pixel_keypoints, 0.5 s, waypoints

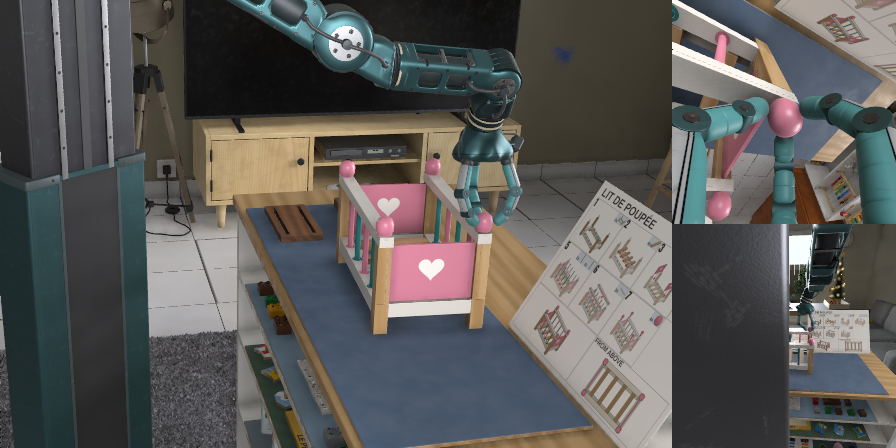R 246 -12 1664, 2 100 10, 22 9 -97, 31, tips 0 -24 151, 21 12 151, -20 12 151. Base. Camera 795, 4 -93 -36

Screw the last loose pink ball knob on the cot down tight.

R631387485629492489662484510t500499501i501501501m499501501 B500500500
